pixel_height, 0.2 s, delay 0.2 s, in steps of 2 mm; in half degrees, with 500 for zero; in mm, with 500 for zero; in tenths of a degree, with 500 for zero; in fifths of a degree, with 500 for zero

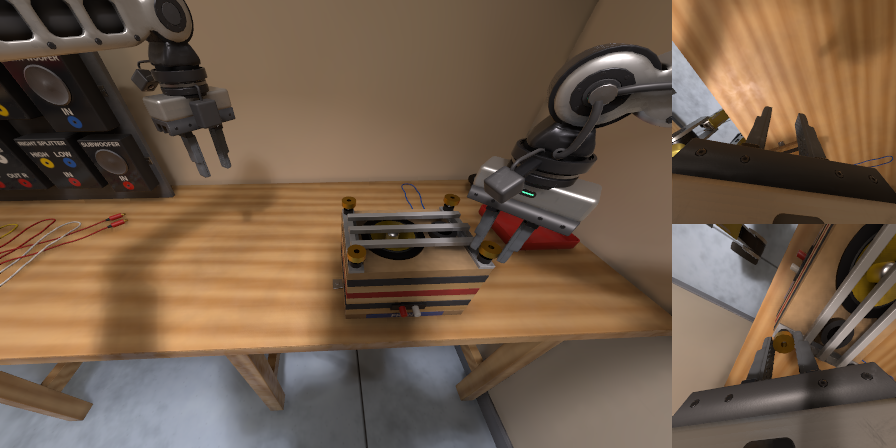R 235 244 237, 0 100 0, -70 0 71, 28. L -229 188 395, 0 100 0, 56 0 83, 34. Base. Head 0 40. Camera 1303, 0 64 77, 100 0 0

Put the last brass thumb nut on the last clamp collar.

R490247529500601500472 L214164558 B500500500
